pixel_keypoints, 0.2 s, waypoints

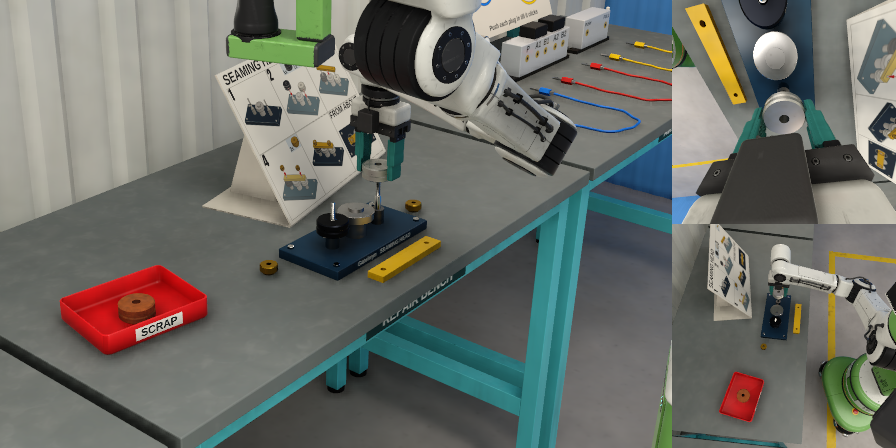R 75 -99 1775, -2 90 43, -78 -28 56, 55. Base. Camera 797, 1 -90 -43

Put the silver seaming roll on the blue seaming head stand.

R544320501556423503526410499
